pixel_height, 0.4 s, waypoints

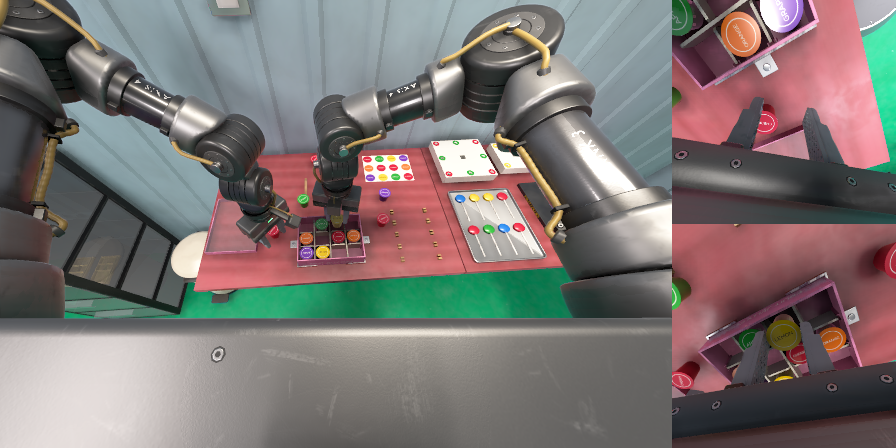R 3 533 333, 0 100 0, 98 0 -19, 36. L -163 534 275, 0 100 0, -61 0 -80, 45. Base. Head 0 60. Camera 598, 0 86 50, 100 0 0

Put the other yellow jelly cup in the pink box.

R336220049500500500515 L273235065 B500500500
